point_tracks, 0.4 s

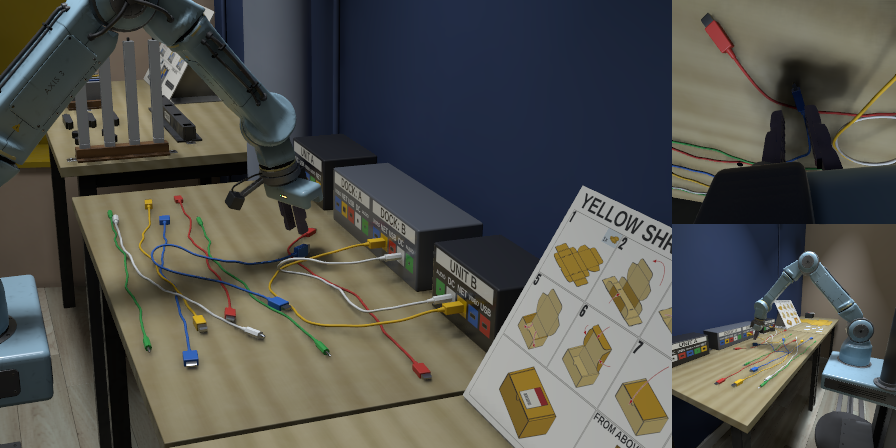R -77 -2 1721, 18 86 47, 69 23 -68, 22. Base. Camera 608, 0 -95 -32
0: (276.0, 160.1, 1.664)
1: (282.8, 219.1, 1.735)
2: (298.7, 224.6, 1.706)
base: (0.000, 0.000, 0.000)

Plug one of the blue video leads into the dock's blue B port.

0: (281.5, 179.6, 1.662)
1: (286.2, 238.0, 1.733)
2: (302.7, 242.4, 1.711)
